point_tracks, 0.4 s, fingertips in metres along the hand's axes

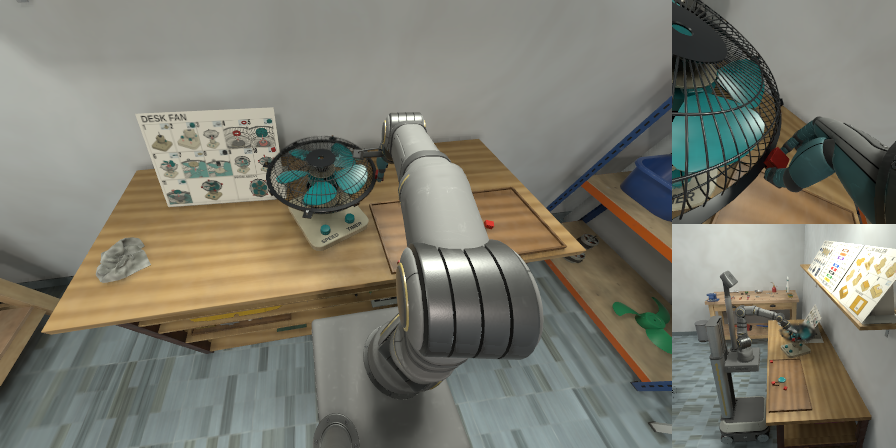R 123 -137 617, 0 60 80, 15 -79 59, 12, tips 14 23 104, 13 56 105, 5 38 53. Base. Head -9 53. Camera 607, 0 -61 -79
0: (388.0, 132.9, 0.521)
1: (379.3, 177.0, 0.607)
2: (379.7, 169.4, 0.626)
3 thumb: (0.014, 0.023, 0.104)
4 index: (0.013, 0.056, 0.105)
5 middle: (0.005, 0.038, 0.053)
base: (0.000, 0.000, 0.000)
head: (-0.148, 0.919)

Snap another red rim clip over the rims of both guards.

0: (388.0, 133.0, 0.521)
1: (379.3, 178.2, 0.605)
2: (379.8, 168.4, 0.629)
3 thumb: (0.013, 0.016, 0.104)
4 index: (0.013, 0.062, 0.105)
5 middle: (0.005, 0.037, 0.059)
